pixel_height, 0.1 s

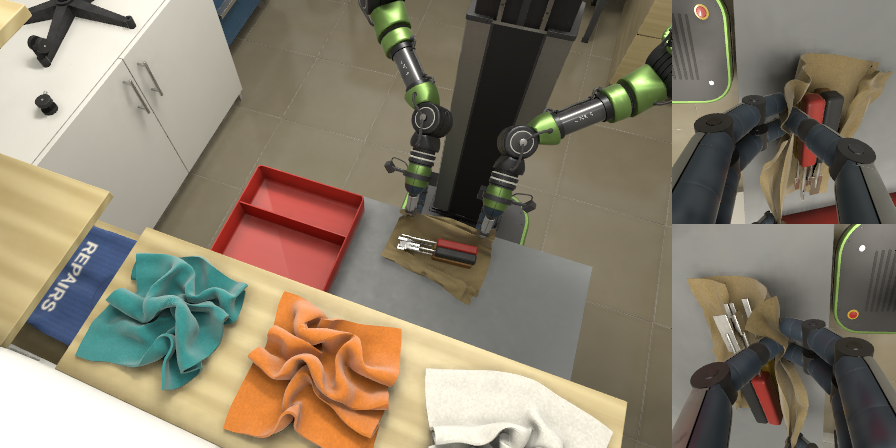R 111 1108 640, -5 97 -22, 38 22 90, 0, tips 0 -7 146, 12 5 147, -12 5 148. L 274 1109 574, -12 97 -21, -36 -24 -90, 0, tips 0 7 147, 12 -6 148, -12 -3 148. Base. Camera 1183, -7 88 48, 100 8 0

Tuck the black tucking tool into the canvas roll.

R411211083511500496500t500511495i500490496m500490496 L482233082511500496501t500488494i500511495m500510496 B500500500
